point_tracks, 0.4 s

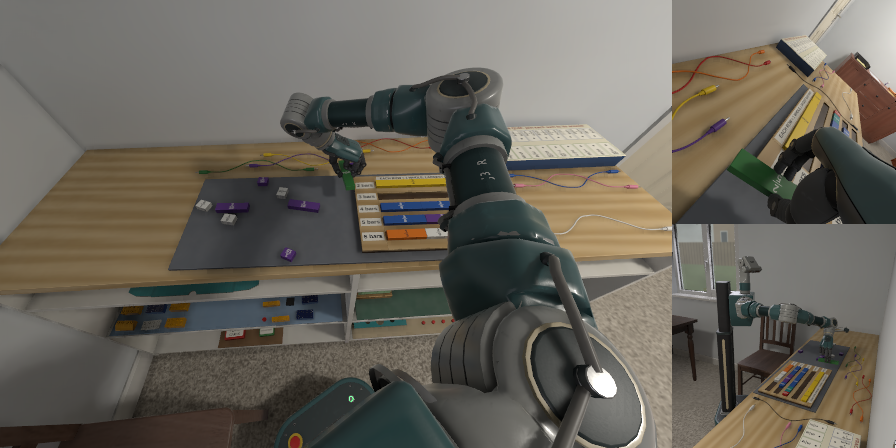R 31 -149 708, 5 60 80, 98 -19 8, 21, tips 15 29 124, 23 65 125, 6 64 125, -10 43 55, -22 42 50. Base. Head -32 52. Camera 542, 0 -61 -79
0: (345.0, 134.5, 0.612)
1: (338.8, 172.6, 0.707)
2: (352.6, 170.2, 0.710)
3: (0.015, 0.029, 0.124)
4: (0.023, 0.065, 0.125)
5: (0.006, 0.064, 0.125)
6: (-0.010, 0.043, 0.055)
7: (-0.022, 0.042, 0.050)
base: (0.000, 0.000, 0.000)
head: (-0.558, 0.910)

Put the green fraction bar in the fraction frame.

0: (370.5, 137.3, 0.605)
1: (363.7, 174.1, 0.703)
2: (372.2, 176.7, 0.694)
3: (0.017, 0.048, 0.117)
4: (0.022, 0.055, 0.122)
5: (0.006, 0.055, 0.121)
6: (-0.010, 0.044, 0.055)
